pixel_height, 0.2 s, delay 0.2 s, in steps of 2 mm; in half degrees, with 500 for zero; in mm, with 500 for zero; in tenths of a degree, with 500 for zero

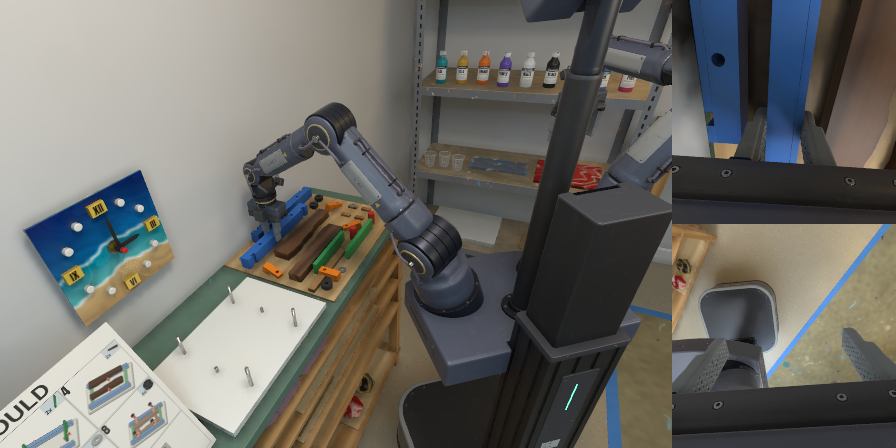R 628 456 1049, 0 100 0, 98 0 20, 110. L -247 692 983, 0 100 0, 88 0 -47, 30. Base. Camera 1591, -4 56 83, 100 7 0

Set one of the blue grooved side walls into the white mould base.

R571134568500500500500 L262228476500500500471 B500500500
